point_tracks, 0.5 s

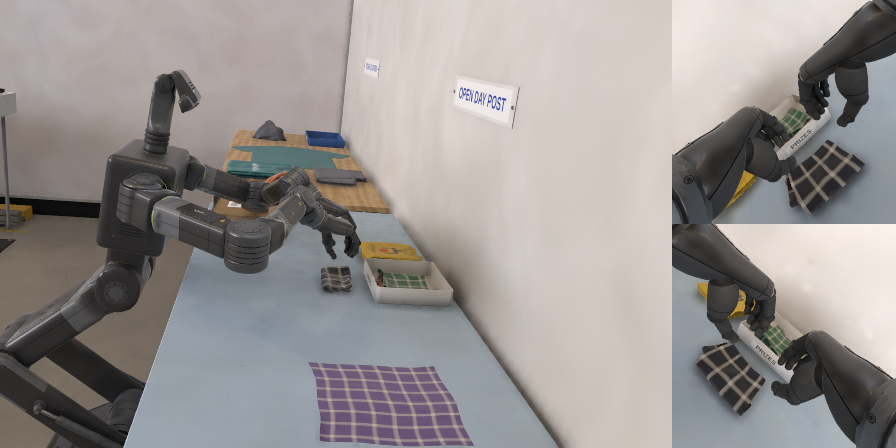R 13 79 1722, 12 87 48, 90 -29 32, 26, tips 15 26 125, 21 67 125, 4 67 125, -13 68 122, -27 70 109. L 10 48 1809, 20 98 9, -95 16 27, 26, tips 15 -26 124, 21 -68 125, 4 -67 125, -12 -68 122, -28 -70 109. Base. Camera 674, 10 -96 -28
0: (334.6, 213.7, 1.665)
1: (332.1, 254.0, 1.715)
2: (347.0, 248.9, 1.730)
3: (0.015, 0.026, 0.125)
4: (0.021, 0.067, 0.125)
5: (0.004, 0.067, 0.125)
6: (-0.013, 0.068, 0.122)
7: (-0.027, 0.070, 0.109)
10: (330.5, 199.4, 1.797)
11: (331.1, 240.7, 1.815)
12: (346.0, 238.3, 1.803)
13: (0.015, -0.026, 0.124)
14: (0.021, -0.068, 0.125)
15: (0.004, -0.067, 0.125)
16: (-0.012, -0.068, 0.122)
17: (-0.028, -0.070, 0.109)
base: (0.000, 0.000, 0.000)

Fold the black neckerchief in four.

0: (334.6, 213.8, 1.666)
1: (332.1, 254.2, 1.715)
2: (347.0, 249.1, 1.730)
3: (0.015, 0.025, 0.125)
10: (330.5, 199.4, 1.797)
11: (331.1, 240.8, 1.814)
12: (345.9, 238.3, 1.802)
16: (-0.013, -0.068, 0.122)
